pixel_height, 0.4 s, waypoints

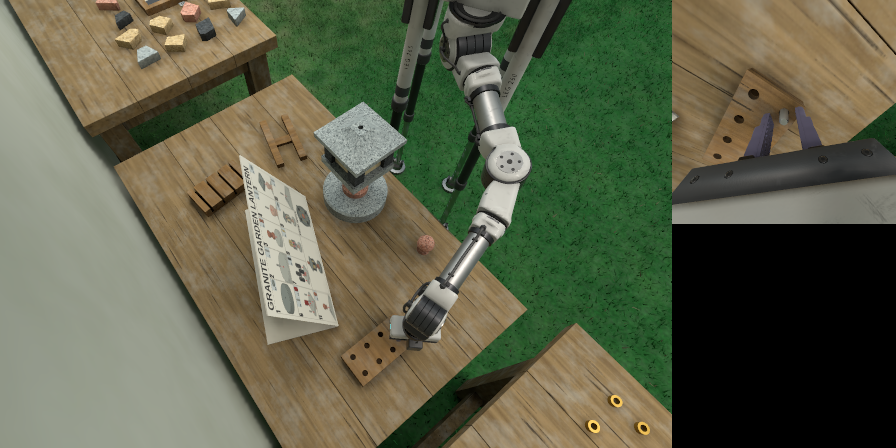R 180 997 195, 0 100 0, 100 1 -8, 32. Base. Camera 1042, 0 89 46, 100 0 0

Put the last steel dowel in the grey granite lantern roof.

R406336045500500500468 B500500500
